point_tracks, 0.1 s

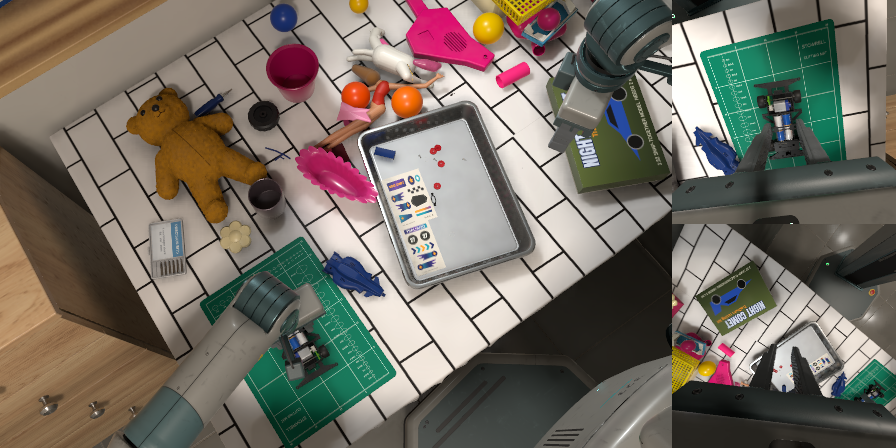R 329 -132 918, 7 32 95, -46 85 -25, 27. L -74 186 1080, 7 31 95, -87 49 -10, 45. Camera 1099, -7 -32 -94
0: (588.1, 89.0, 0.804)
1: (568.6, 118.7, 0.923)
2: (556.5, 145.4, 0.912)
10: (281.4, 320.8, 0.966)
11: (275.1, 341.8, 1.077)
12: (308.5, 322.4, 1.083)

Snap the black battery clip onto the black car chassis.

0: (587.8, 88.7, 0.804)
1: (568.3, 118.5, 0.923)
2: (556.2, 145.1, 0.911)
10: (280.7, 320.5, 0.964)
11: (277.0, 340.3, 1.075)
12: (305.4, 323.8, 1.081)
